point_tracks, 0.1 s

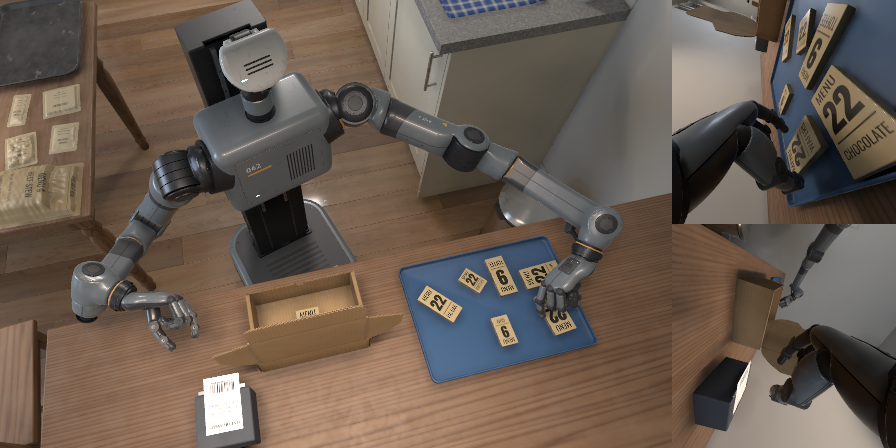R -325 240 1017, 49 87 -9, 87 -49 7, 20, tips 17 22 124, 26 71 125, 6 44 75, -13 40 67. L 524 198 1133, 20 89 40, 92 -31 24, 45, tips 17 -4 124, 27 -88 125, 6 -44 74, -13 -40 67. Base. Camera 1147, -3 -47 -88
0: (154.4, 287.1, 1.028)
1: (172.0, 341.9, 1.015)
2: (188.8, 332.5, 1.018)
3: (0.017, 0.022, 0.124)
4: (0.026, 0.071, 0.125)
5: (0.006, 0.044, 0.075)
6: (-0.013, 0.040, 0.067)
10: (557.9, 263.6, 1.085)
11: (570.0, 302.8, 1.141)
12: (547.5, 312.7, 1.125)
13: (0.017, -0.004, 0.124)
14: (0.027, -0.088, 0.125)
15: (0.006, -0.044, 0.074)
16: (-0.013, -0.040, 0.067)
base: (0.000, 0.000, 0.000)

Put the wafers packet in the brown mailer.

0: (154.4, 286.9, 1.028)
1: (172.1, 341.8, 1.015)
2: (188.8, 332.4, 1.018)
4: (0.026, 0.072, 0.125)
10: (556.6, 263.6, 1.095)
11: (568.3, 302.5, 1.151)
12: (547.2, 312.1, 1.135)
13: (0.017, -0.005, 0.124)
14: (0.027, -0.088, 0.124)
16: (-0.013, -0.039, 0.067)
